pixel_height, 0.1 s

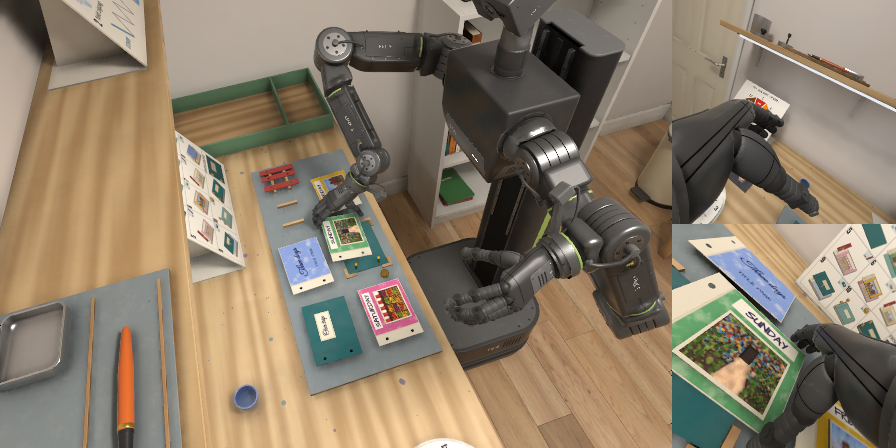R -59 928 793, -4 100 -1, -95 -5 -29, 81, tips 12 -23 96, 18 103 96, 3 103 97, -10 103 94, -24 99 77. L 135 536 344, -85 41 33, 39 8 92, 81, tips 13 10 103, 18 -89 104, 3 -90 105, -11 -90 102, -24 -88 86. Base. Camera 946, -6 76 64, 100 7 0

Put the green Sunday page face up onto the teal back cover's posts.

R336221016t500499500i500499500m500500500r500500500l500500500 L460277410500500500500t500500500r500500500 B500500500
